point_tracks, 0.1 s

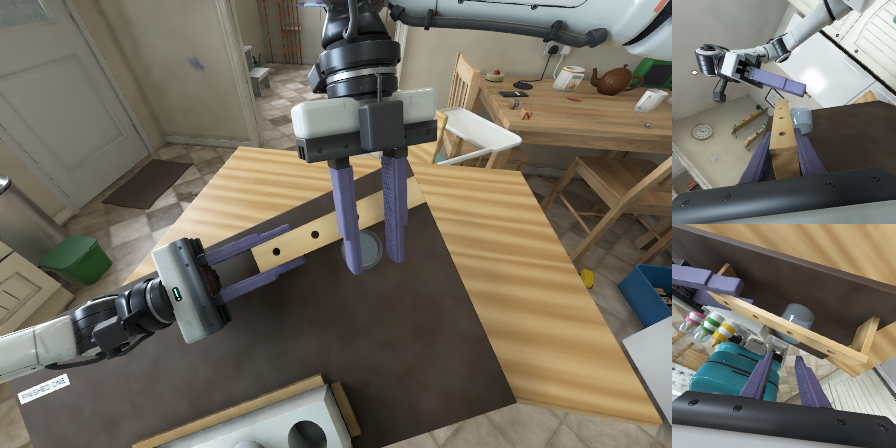R 45 36 302, 12 92 37, 94 -23 24, 40. L -65 32 371, 91 -39 10, 40 92 -4, 36. Base. Head 0 46. Camera 1310, 0 -70 -71
0: (365.5, 147.0, 0.257)
1: (349.7, 260.6, 0.295)
2: (397.0, 247.3, 0.309)
10: (207.7, 280.3, 0.359)
11: (296.8, 263.5, 0.370)
12: (281.4, 227.2, 0.372)
base: (0.000, 0.000, 0.000)
head: (0.002, 0.798)

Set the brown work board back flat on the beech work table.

0: (365.8, 145.8, 0.254)
1: (349.9, 261.1, 0.291)
2: (397.8, 247.7, 0.305)
10: (210.2, 265.2, 0.362)
11: (293.8, 237.5, 0.376)
12: (288.5, 224.8, 0.377)
